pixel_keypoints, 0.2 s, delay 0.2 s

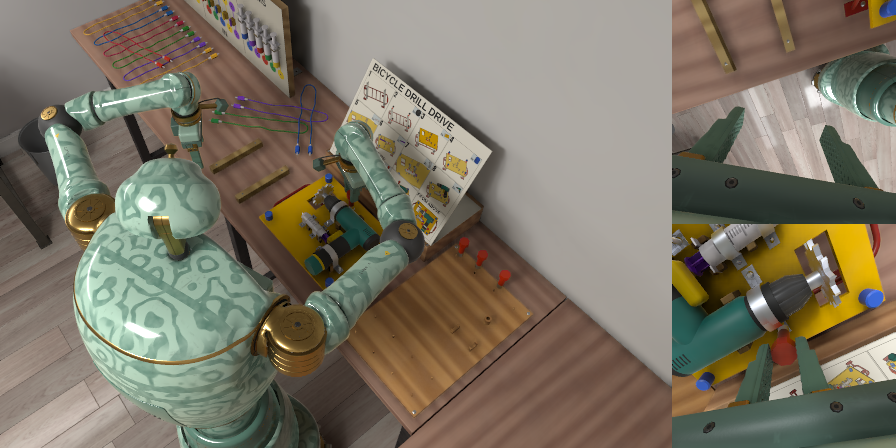R 40 -81 1510, -1 55 83, -39 -77 51, 25. L -352 -187 1486, 1 56 83, 13 82 -56, 81. Base. Camera 1349, 0 -56 -83

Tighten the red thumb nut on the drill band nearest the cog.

R516408500511460502518446499 L353340500 B500500500
